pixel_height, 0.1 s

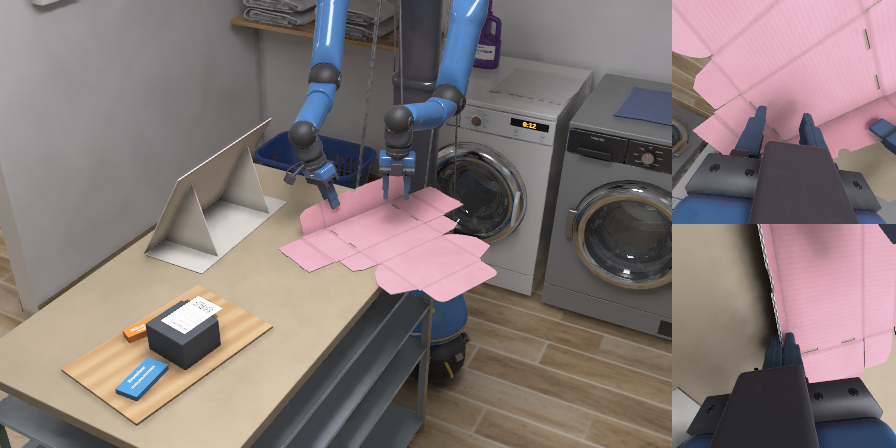R -16 1109 1927, 36 93 -4, 59 -26 -76, 6. L 158 1064 1897, 0 100 0, -100 0 9, 46. Base. Camera 1169, 0 52 85, 100 1 0

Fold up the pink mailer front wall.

R332202058500502500494 L395193104 B500500500
